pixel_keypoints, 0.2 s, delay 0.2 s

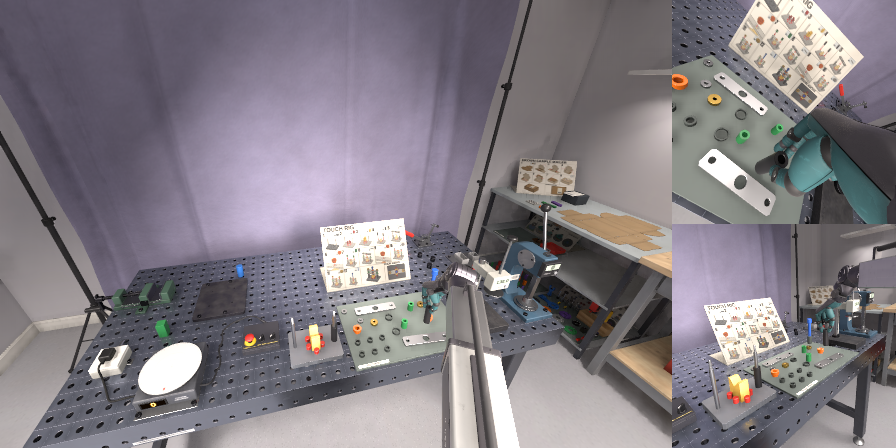R 336 299 976, 2 92 39, -21 -38 90, 16, tips 15 30 122, 24 61 123, 6 61 123, -8 28 64, -17 31 56. Base. Camera 1720, 0 -88 -47

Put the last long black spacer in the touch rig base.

R571573466570618474568613461t503519493i498491498m500491496r500500499l501500501 B500500500
